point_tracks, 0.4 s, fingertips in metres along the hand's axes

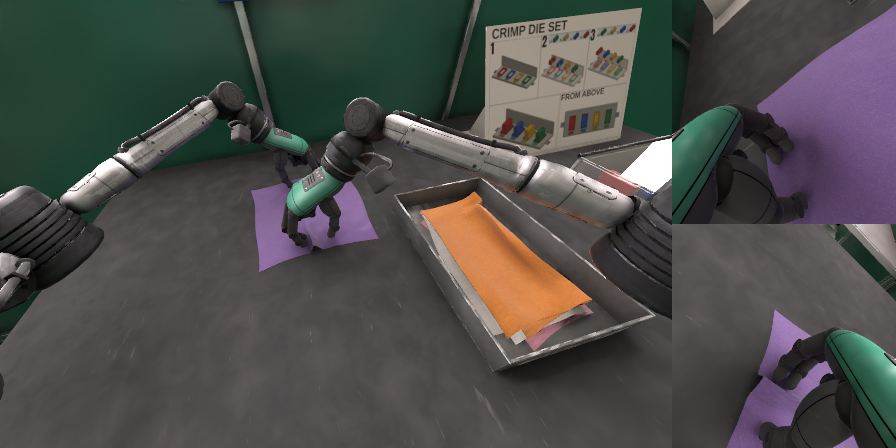R -40 23 433, 6 69 72, -97 20 -12, 40, tips 15 16 124, 24 72 125, 7 70 124, -10 40 65, -22 39 59. L -92 -110 566, 6 70 71, -95 26 -16, 39, tips 15 -21 124, 24 -78 126, 6 -72 125, -10 -40 66, -21 -39 59. Base. Head 12 28. Camera 338, -7 -70 -72
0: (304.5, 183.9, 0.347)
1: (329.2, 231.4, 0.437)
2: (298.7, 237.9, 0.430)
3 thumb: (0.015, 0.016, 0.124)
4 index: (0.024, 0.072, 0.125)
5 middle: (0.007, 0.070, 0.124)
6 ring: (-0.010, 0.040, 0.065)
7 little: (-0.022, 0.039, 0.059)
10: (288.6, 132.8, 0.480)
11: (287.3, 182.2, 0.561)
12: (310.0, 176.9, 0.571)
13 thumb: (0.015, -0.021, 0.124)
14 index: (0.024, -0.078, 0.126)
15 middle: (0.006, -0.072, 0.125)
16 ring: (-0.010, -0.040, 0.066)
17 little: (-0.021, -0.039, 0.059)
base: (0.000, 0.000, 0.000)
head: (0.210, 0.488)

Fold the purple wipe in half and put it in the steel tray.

0: (305.0, 184.8, 0.349)
1: (321.7, 233.6, 0.437)
2: (306.8, 236.8, 0.434)
3 thumb: (0.016, 0.030, 0.123)
4 index: (0.023, 0.065, 0.125)
5 middle: (0.006, 0.065, 0.124)
6 ring: (-0.010, 0.040, 0.063)
7 little: (-0.021, 0.040, 0.057)
10: (288.6, 133.9, 0.482)
11: (288.7, 182.6, 0.564)
12: (307.8, 178.3, 0.572)
13 thumb: (0.015, -0.028, 0.124)
14 index: (0.024, -0.077, 0.126)
15 middle: (0.006, -0.065, 0.125)
17 little: (-0.022, -0.039, 0.059)
